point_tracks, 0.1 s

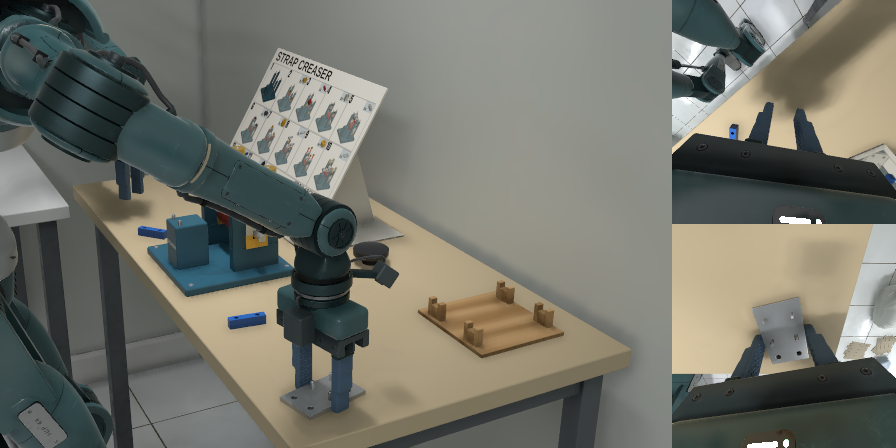R -17 196 1076, -1 94 35, 67 27 -70, 55. L -371 -62 1645, -2 94 35, 38 -32 87, 30. Base. Camera 576, 1 -94 -35
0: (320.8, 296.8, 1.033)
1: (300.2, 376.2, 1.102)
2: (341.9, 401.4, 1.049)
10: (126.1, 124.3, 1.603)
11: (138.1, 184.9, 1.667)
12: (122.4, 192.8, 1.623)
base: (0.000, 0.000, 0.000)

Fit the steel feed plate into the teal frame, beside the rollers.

0: (320.8, 285.6, 1.028)
1: (302.4, 367.3, 1.094)
2: (339.7, 389.4, 1.047)
10: (126.1, 124.2, 1.603)
11: (138.1, 184.8, 1.667)
12: (122.4, 192.6, 1.624)
